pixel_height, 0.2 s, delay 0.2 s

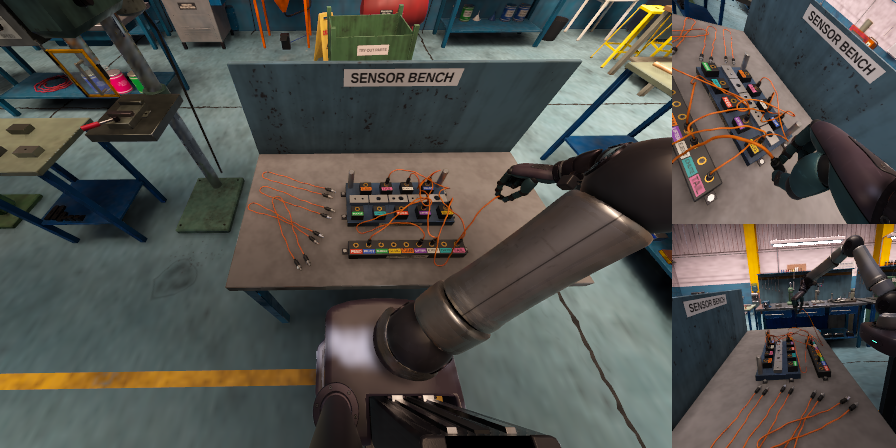R 505 525 439, -8 100 -3, -51 -1 86, 3, tips 15 34 124, 16 59 126, 7 46 62, -10 43 56, -22 42 51. Base. Head 0 57. Camera 763, 0 84 54, 100 0 0

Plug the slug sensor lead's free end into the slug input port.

R464194238486491523497t502508498i501492498m500499501r500500500l501500501 B500500500
